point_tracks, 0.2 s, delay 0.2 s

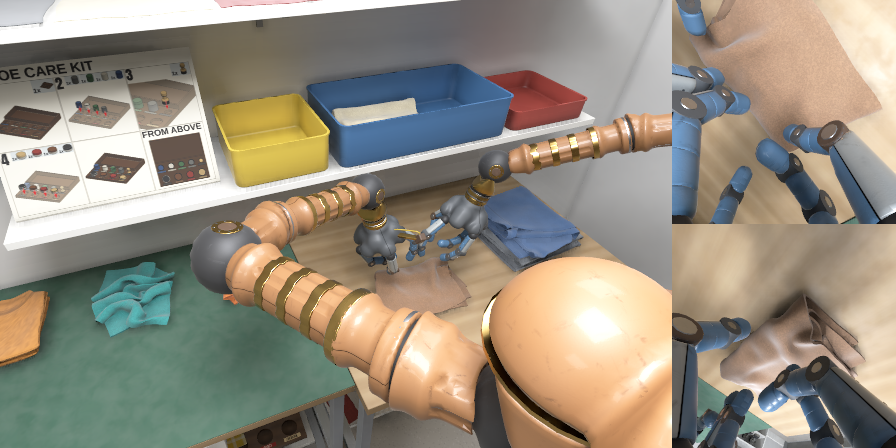R 298 77 1214, -34 78 53, 34 63 -70, 57, tips 0 -62 179, -20 0 142, 0 15 179, -69 0 179. L 141 113 1170, 26 66 71, 34 63 -70, 65, tips 0 13 179, 63 0 179, 0 -72 179, 20 0 142. Base. Camera 920, 1 -77 -64
0: (462.2, 217.1, 1.150)
1: (434.2, 241.5, 1.241)
2: (448.2, 260.0, 1.187)
3: (0.000, -0.062, 0.179)
4: (-0.020, 0.000, 0.142)
5: (0.000, 0.015, 0.179)
6: (-0.069, 0.000, 0.179)
10: (378.9, 236.4, 1.084)
11: (393.9, 275.8, 1.140)
12: (380.6, 254.0, 1.199)
13: (0.000, 0.013, 0.179)
14: (0.063, 0.000, 0.179)
15: (0.000, -0.072, 0.179)
16: (0.020, 0.000, 0.142)
base: (0.000, 0.000, 0.000)

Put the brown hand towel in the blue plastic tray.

0: (462.1, 217.1, 1.150)
1: (433.6, 240.7, 1.244)
2: (448.8, 260.8, 1.184)
3: (0.000, -0.072, 0.179)
5: (0.000, 0.012, 0.179)
6: (-0.062, 0.000, 0.179)
14: (0.062, 0.000, 0.179)
15: (0.000, -0.073, 0.179)
